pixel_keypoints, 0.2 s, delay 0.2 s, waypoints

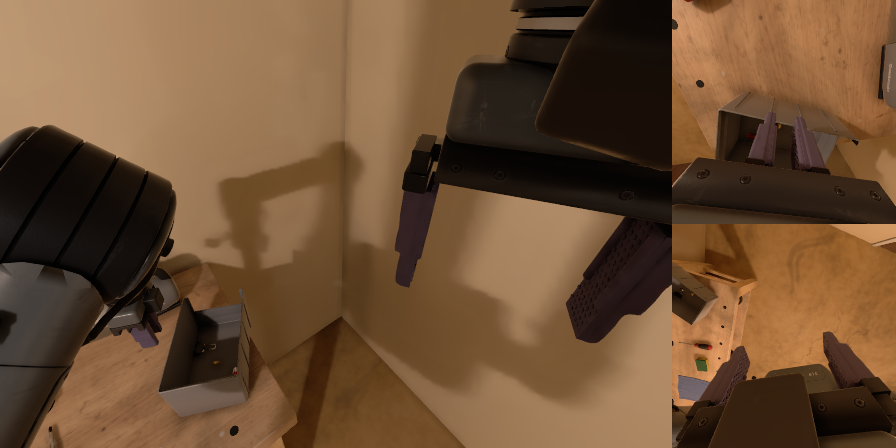R 99 38 178, 0 81 58, 92 23 -32, 94. L -382 228 572, -3 82 57, -28 -56 78, 22. Base. Camera 1577, 0 -81 -58

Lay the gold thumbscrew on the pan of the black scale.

R752273501 L291605499317652499312678499 B531457469
